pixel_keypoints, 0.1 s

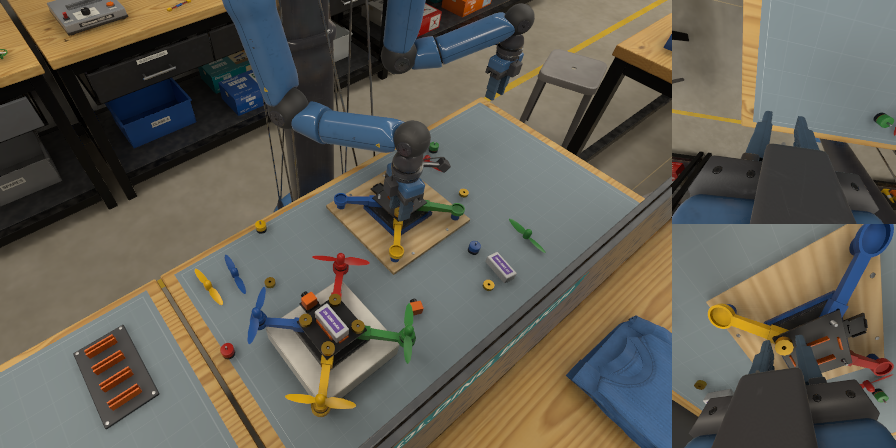R 156 -36 1097, 0 62 78, -40 -72 57, 33. L 479 -396 1348, 0 62 78, -79 48 -38, 33. Base. Camera 1720, 0 -62 -78

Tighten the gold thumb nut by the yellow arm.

R568425501572484505553468497 L669248500 B500500500
